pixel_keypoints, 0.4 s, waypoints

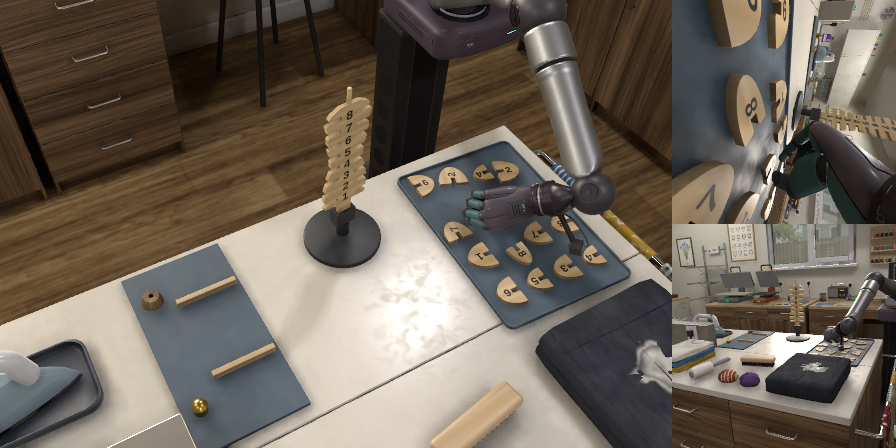R 270 -27 1412, -43 -15 89, -86 38 -35, 6, tips 15 31 124, 16 62 125, 6 44 74, -10 40 66, -21 39 59. Base. Camera 1950, 1 -66 -75

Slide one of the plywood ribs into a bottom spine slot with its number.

R675484492642467494629476492t500500500i499501500m500500499r500501500l500499500
